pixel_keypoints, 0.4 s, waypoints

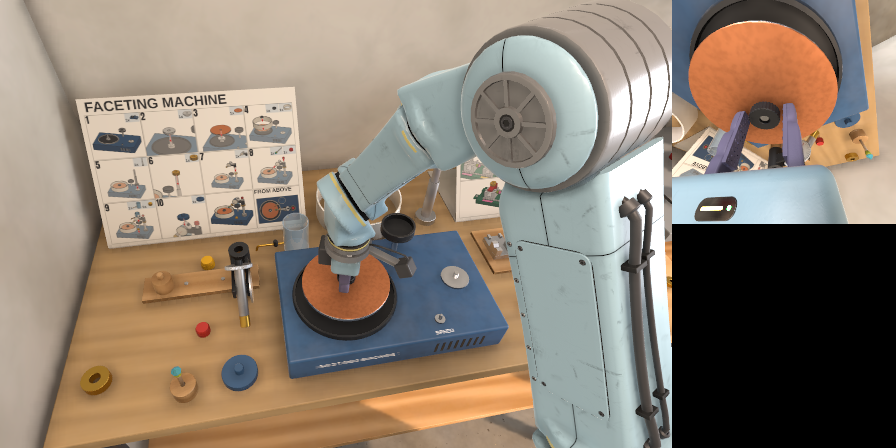R 14 98 704, -4 70 71, -14 70 -70, 40. Base. Camera 690, 4 -70 -71

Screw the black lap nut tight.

R524510507506568497530600515 B500500500
